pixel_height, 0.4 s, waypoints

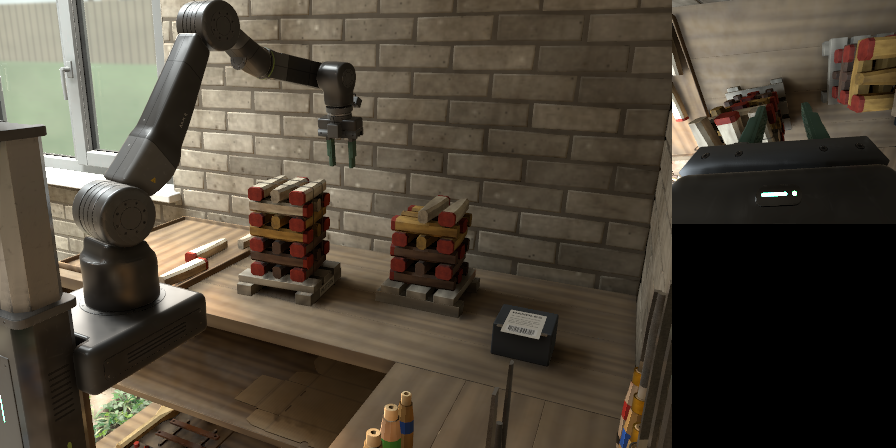R 19 288 1527, 7 99 12, 89 -1 -45, 47. Base. Camera 625, 0 29 96, 100 -1 0

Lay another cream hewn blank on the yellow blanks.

R291156341496500503500 B500500500
